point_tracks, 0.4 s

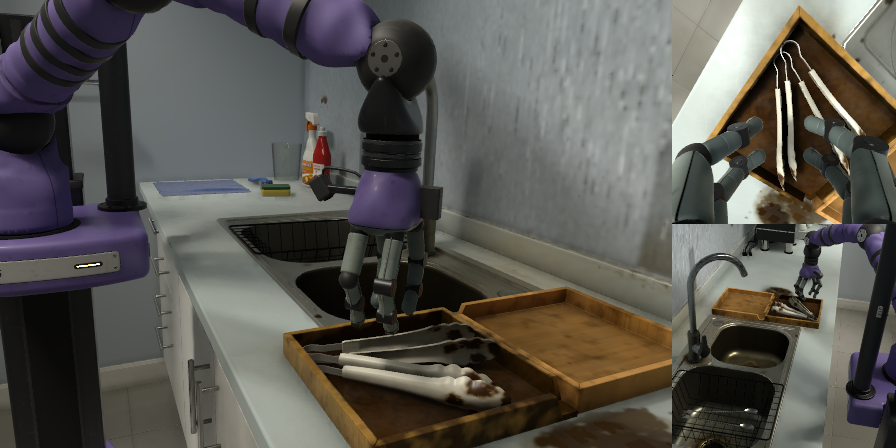R 51 89 560, -2 97 23, 44 -20 87, 40, tips 18 -28 146, 18 28 147, -18 28 147, -18 -28 147. Camera 1132, 2 -97 -23
0: (388.5, 195.7, 0.532)
1: (372.6, 316.6, 0.534)
2: (392.9, 297.6, 0.586)
3: (0.018, -0.028, 0.146)
4: (0.018, 0.028, 0.147)
5: (-0.018, 0.028, 0.147)
6: (-0.018, -0.028, 0.147)

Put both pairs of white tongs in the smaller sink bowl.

0: (399.2, 214.4, 0.533)
1: (388.6, 336.2, 0.531)
2: (407.6, 315.6, 0.584)
